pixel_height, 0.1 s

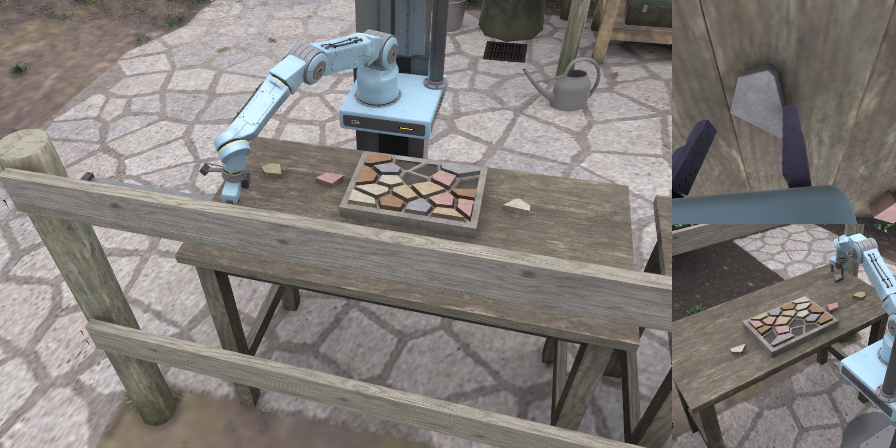R -358 1135 1312, -12 99 1, 8 0 100, 64. Base. Camera 1184, -4 69 72, 100 6 0

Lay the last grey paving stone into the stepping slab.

R236203031499500500500 B500500500
